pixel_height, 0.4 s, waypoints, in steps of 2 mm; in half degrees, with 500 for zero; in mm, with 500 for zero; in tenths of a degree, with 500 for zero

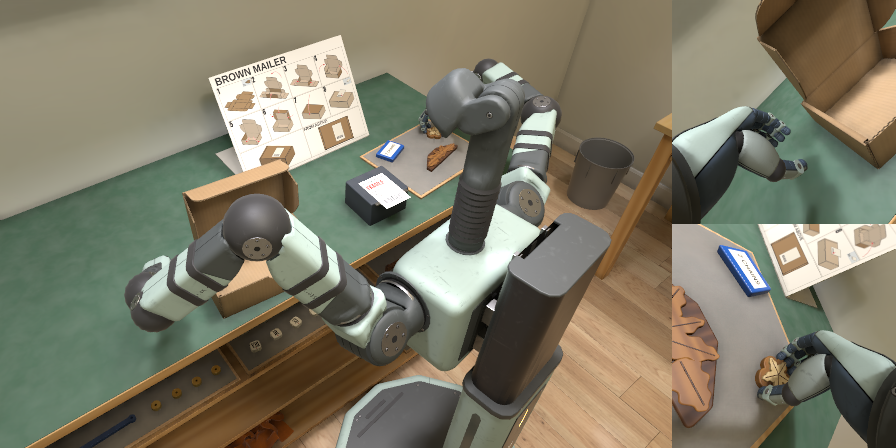R 303 931 1368, 0 100 1, -94 0 35, 43, tips 13 8 105, 18 62 105, 2 64 106, -11 57 102. L -310 842 690, 11 96 27, 42 20 -88, 40, tips 12 -13 104, 17 -66 105, 3 -65 105, -10 -65 103. Base. Camera 1753, 1 70 72, 100 -1 0

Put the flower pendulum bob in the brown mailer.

R431125426500500500485t501528494i499483496m502488496r500497499 L175284456500500500499t500500500i500499500m500500500r500500500 B500500500
